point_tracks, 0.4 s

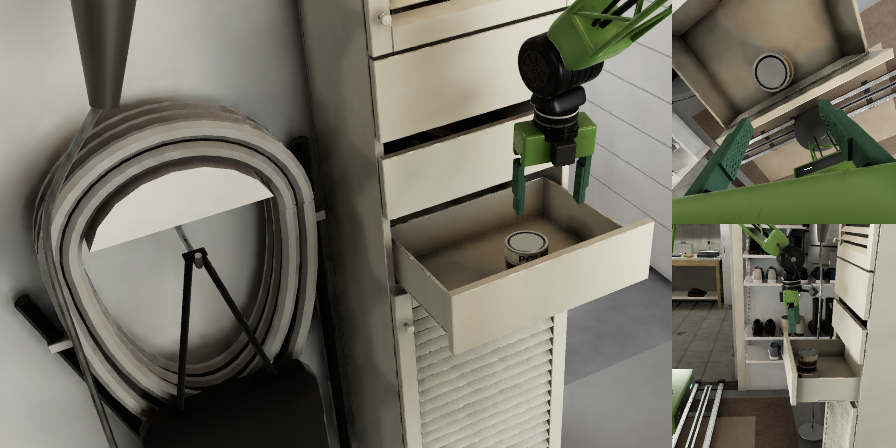R 335 -36 1269, 9 80 59, 98 -17 9, 88. Camera 869, -11 -85 -52
0: (553.3, 134.0, 1.198)
1: (514.9, 205.8, 1.264)
2: (580.7, 194.1, 1.273)

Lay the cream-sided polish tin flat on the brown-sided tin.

0: (561.1, 130.9, 1.177)
1: (521.7, 204.3, 1.243)
2: (588.6, 192.4, 1.252)
